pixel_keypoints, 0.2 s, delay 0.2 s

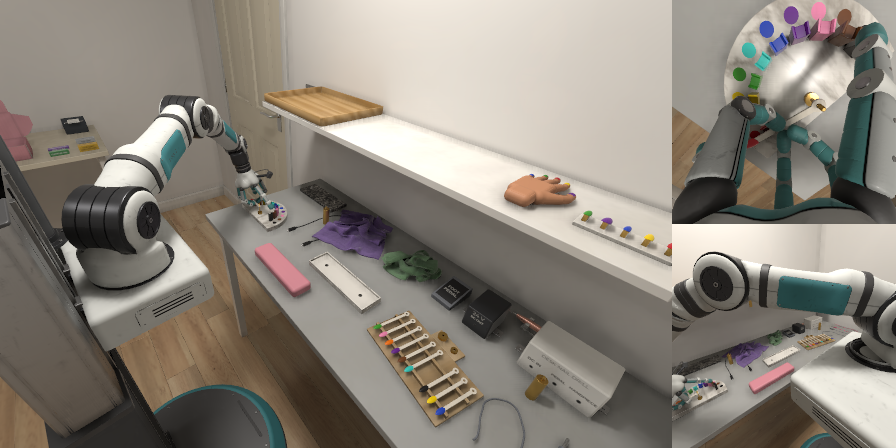R -338 -86 1336, 17 85 50, -85 39 -36, 6, tips 0 -11 133, 103 -34 137, 7 9 133, -7 9 134, -104 -33 137. Base. Camera 745, 4 -82 -57

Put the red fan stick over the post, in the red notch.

R410432505421469502418472505t500502498i500500500m499498498r501498499l500500500 B500500500
